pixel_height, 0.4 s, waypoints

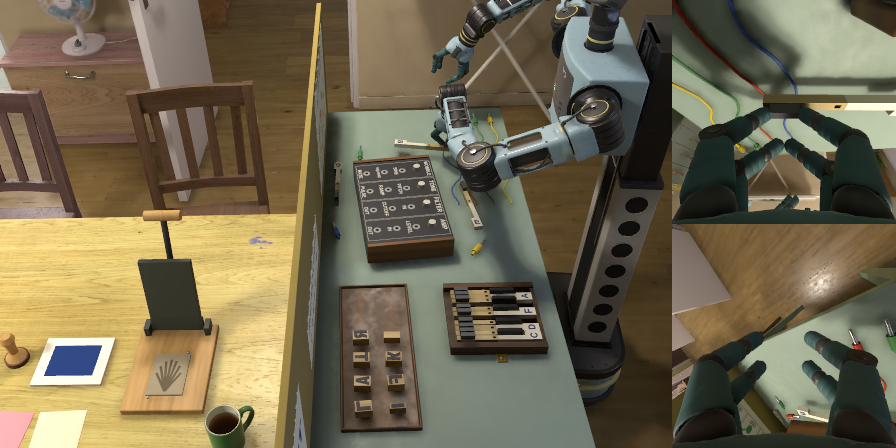R 295 1133 1947, -42 89 16, 73 44 -53, 42, tips 19 -29 131, 19 29 131, -19 29 131, -19 -29 131. L 286 1198 1689, 9 90 43, -98 0 20, 26, tips 19 22 130, 19 -21 131, -19 -7 127, -19 8 127. Base. Camera 1264, -3 67 74, 100 4 0

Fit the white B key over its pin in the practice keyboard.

R444072131500500500501i500501500m500500500r500500500 L447129111501478500485t500491497i500514495m500501500r500499500 B500500500
